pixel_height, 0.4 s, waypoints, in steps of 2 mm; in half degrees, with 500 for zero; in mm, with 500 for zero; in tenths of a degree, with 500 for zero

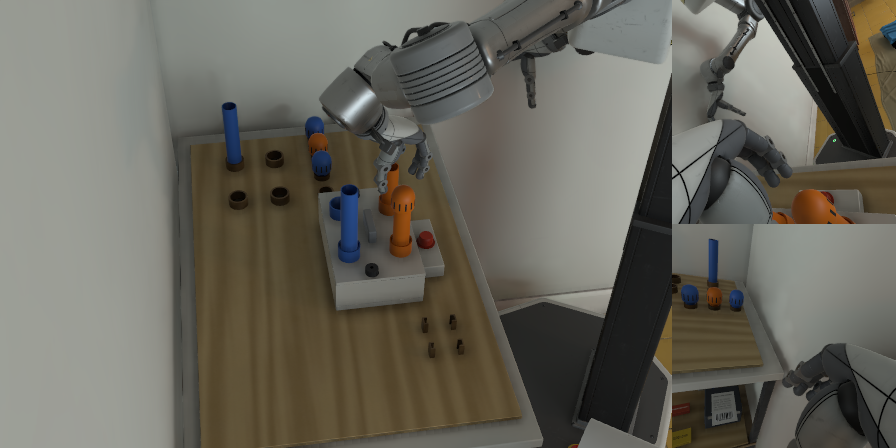R 369 1178 1704, -17 94 -28, -87 -1 49, 104, tips 9 -10 133, 25 112 135, 7 113 135, -11 113 131. L 105 1032 1241, -1 100 0, -76 -1 -65, 59, tips 12 -13 134, 26 -89 135, 7 -88 135, -11 -43 71. Base. Camera 2079, -1 68 74, 100 1 0

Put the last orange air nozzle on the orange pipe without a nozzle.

R504095450500500500500t500500500i500500500m500500500r500500500 L363148502500494499501t499500500i500499500m500500500r500500500 B500500500
